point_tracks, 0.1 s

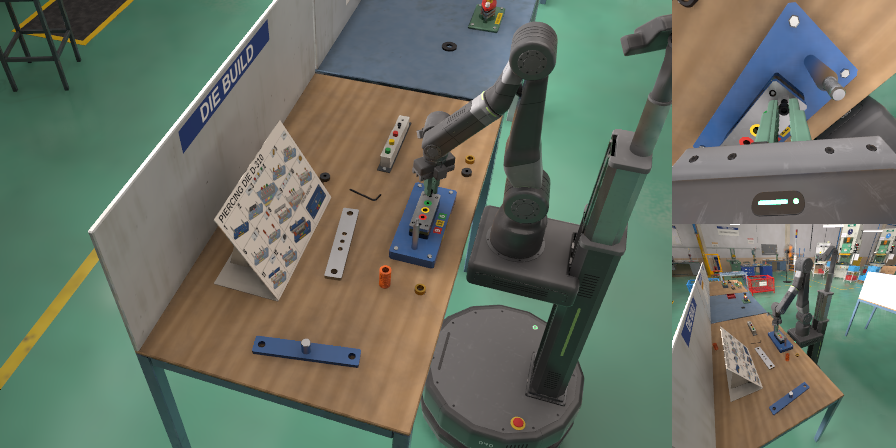R 275 -98 2036, 1 69 72, 90 -32 30, 12. Base. Camera 1493, -2 -70 -72
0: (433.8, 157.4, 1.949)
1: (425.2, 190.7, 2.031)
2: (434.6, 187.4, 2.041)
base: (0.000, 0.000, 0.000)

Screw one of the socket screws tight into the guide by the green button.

0: (433.5, 159.6, 1.955)
1: (426.6, 192.0, 2.039)
2: (432.5, 189.9, 2.045)
